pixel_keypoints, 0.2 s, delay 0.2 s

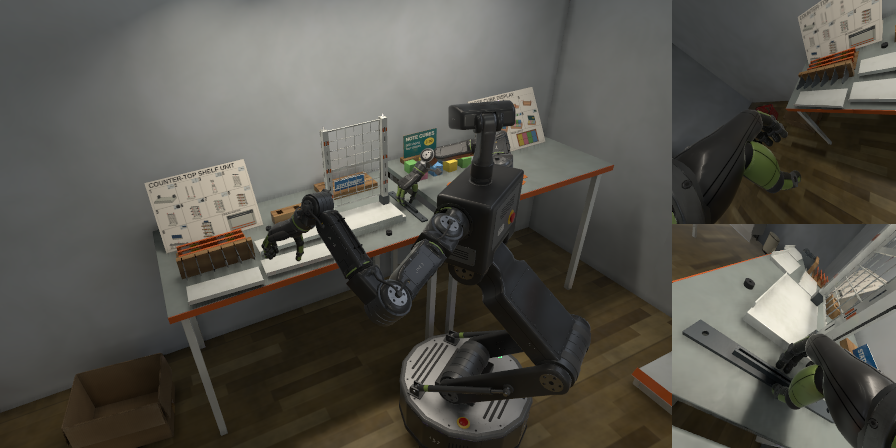R 321 -100 2052, -1 86 51, -91 20 -35, 23, tips 15 28 124, 24 66 126, 6 66 125, -10 41 66, -22 39 60. L -141 85 1287, -1 82 57, 93 22 -29, 56, tips 15 -11 124, 21 -82 125, 4 -83 125, -13 -82 122, -27 -85 109. Base. Camera 1798, -7 -84 -53

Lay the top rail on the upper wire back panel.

R572430500571464499567466501t500508500i500489500m500491500l500500500 L448491500463549499437538501t500501500i500500500m500499500r500501500l500500499 B500500500
